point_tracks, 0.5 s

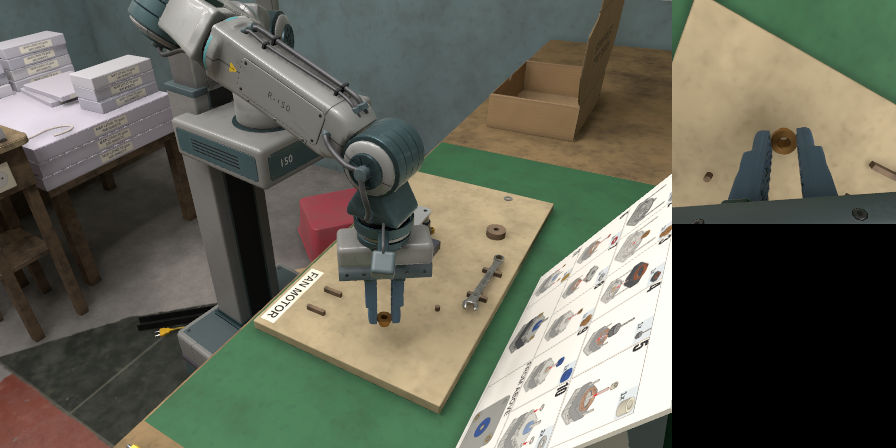R 63 115 685, 5 84 55, -100 5 2, 19. Camera 545, -5 -83 -55
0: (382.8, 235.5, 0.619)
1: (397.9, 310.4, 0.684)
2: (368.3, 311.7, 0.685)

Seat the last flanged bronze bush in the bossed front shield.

0: (396.8, 156.5, 0.673)
1: (406.0, 232.4, 0.740)
2: (385.3, 234.3, 0.739)
